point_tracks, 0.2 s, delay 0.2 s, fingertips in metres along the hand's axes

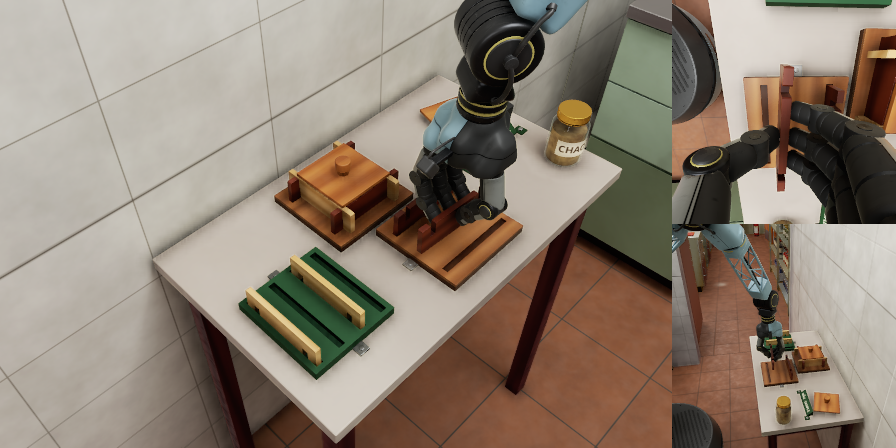R 171 -26 935, -2 65 76, -66 -58 48, 3, tips 0 -15 175, 30 12 178, 0 12 177, -30 11 178. Camera 766, -3 -69 -73
0: (471.3, 141.8, 0.844)
1: (462.3, 209.5, 0.930)
2: (450.1, 200.2, 0.941)
3 thumb: (0.000, -0.015, 0.175)
4 index: (0.030, 0.012, 0.178)
5 middle: (0.000, 0.012, 0.177)
6 ring: (-0.030, 0.011, 0.178)

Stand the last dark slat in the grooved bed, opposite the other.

0: (476.3, 142.2, 0.851)
1: (466.1, 208.8, 0.937)
2: (455.1, 201.2, 0.946)
3 thumb: (0.000, 0.007, 0.164)
4 index: (0.030, 0.001, 0.173)
5 middle: (0.000, 0.000, 0.172)
6 ring: (-0.030, -0.001, 0.172)
